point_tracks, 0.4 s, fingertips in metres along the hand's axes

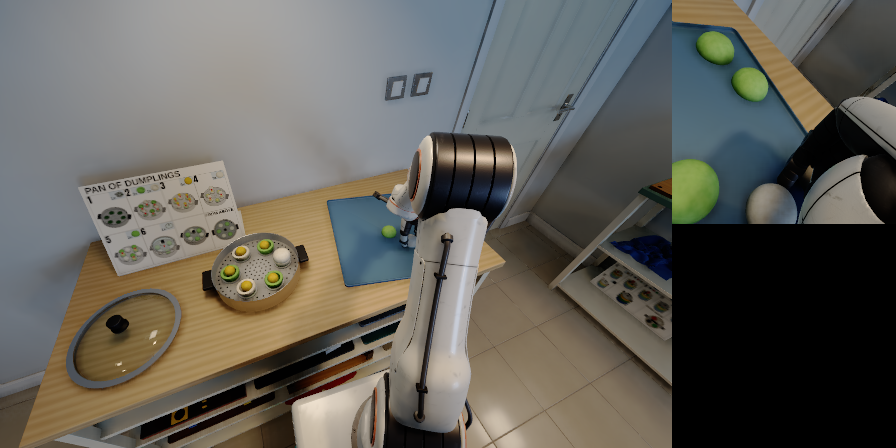R 279 51 979, 0 72 70, 77 -45 46, 32, tips 21 28 176, 22 101 178, 9 62 102, -14 57 91, -30 55 83. Base. Camera 748, 0 -72 -70
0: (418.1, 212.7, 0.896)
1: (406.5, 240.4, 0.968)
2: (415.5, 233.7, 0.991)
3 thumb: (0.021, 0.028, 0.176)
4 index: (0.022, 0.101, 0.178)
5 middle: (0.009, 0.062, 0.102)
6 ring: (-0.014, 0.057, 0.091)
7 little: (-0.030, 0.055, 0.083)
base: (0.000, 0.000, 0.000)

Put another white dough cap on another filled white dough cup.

0: (418.1, 203.5, 0.865)
1: (407.7, 231.8, 0.940)
2: (413.9, 227.0, 0.957)
3 thumb: (0.021, 0.034, 0.176)
4 index: (0.022, 0.096, 0.178)
5 middle: (0.009, 0.062, 0.097)
6 ring: (-0.014, 0.058, 0.086)
7 little: (-0.030, 0.056, 0.078)
